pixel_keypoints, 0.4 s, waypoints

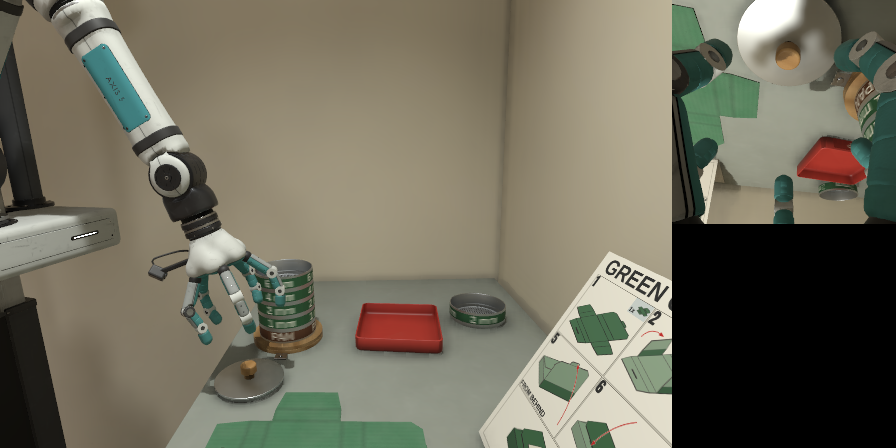R -161 153 685, 35 92 19, 70 -39 60, 119, tips 0 -68 147, 63 -21 147, 40 54 147, -40 54 147, -63 -21 147. Base. Camera 1240, -4 -98 -21

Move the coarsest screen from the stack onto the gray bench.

R375499493363632485439565502t500492500i509497500m505507500r495507500l491497500
